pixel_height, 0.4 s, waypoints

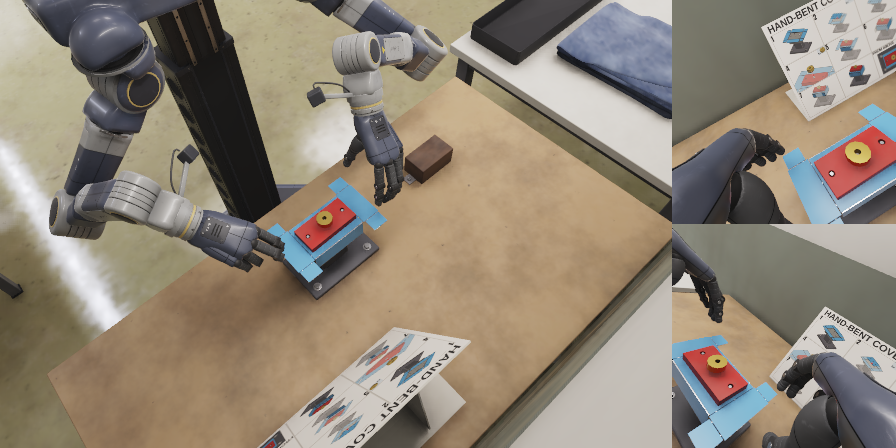R -190 799 435, 30 94 14, 88 -22 -41, 48, tips 15 16 124, 23 79 125, 6 79 125, -10 40 66, -21 39 59. L -5 816 585, -25 96 -11, -59 -6 81, 93, tips 14 7 124, 21 -101 125, 4 -101 126, -13 -102 122, -27 -99 105. Base. Camera 1005, -6 86 51, 100 7 0

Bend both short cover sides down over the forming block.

R278245181534542498502t500498500i500501500m500501500r500500500l500500500 L363184176473483520502t501501500i500499500m500499499r501499500l499497498 B500500500
